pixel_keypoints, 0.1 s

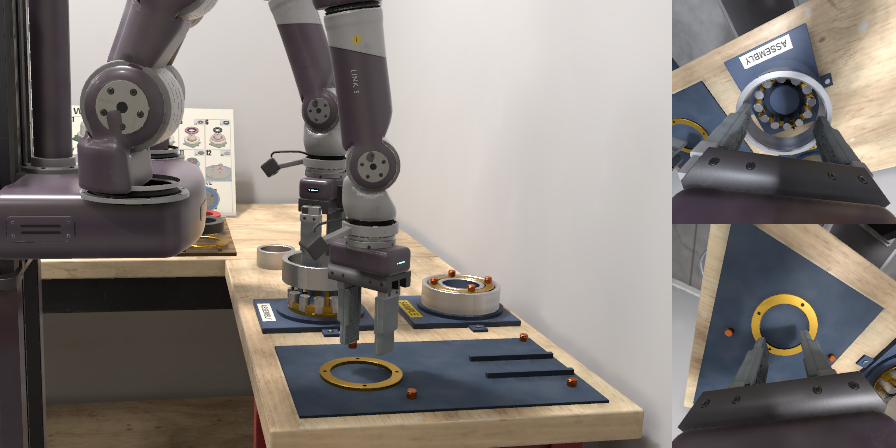R 39 145 1024, -3 98 20, -75 -15 64, 46. L -20 48 1254, -4 98 19, 36 -17 92, 88. Base. Camera 390, 4 -98 -19

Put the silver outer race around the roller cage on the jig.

R533531500 L489429501499533503472555498 B500500500
